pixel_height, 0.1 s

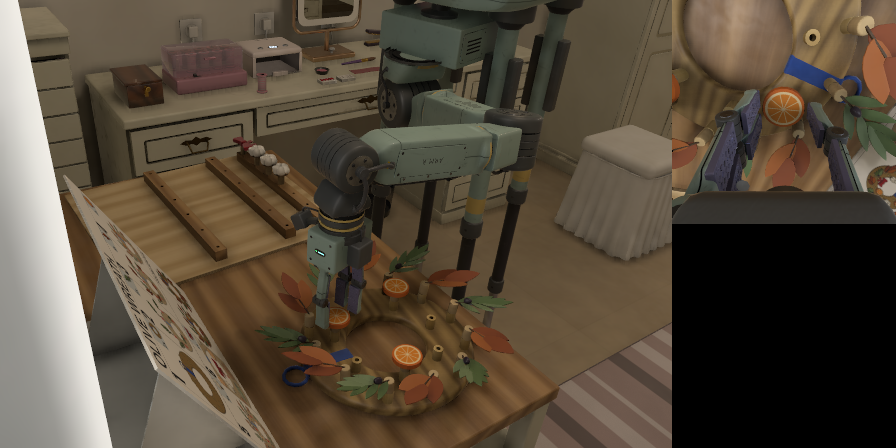R 30 592 721, 0 100 0, -64 0 -77, 48. Base. Camera 672, 3 52 85, 100 -5 0

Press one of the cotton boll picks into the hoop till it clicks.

R337282126500500500500 B500500500
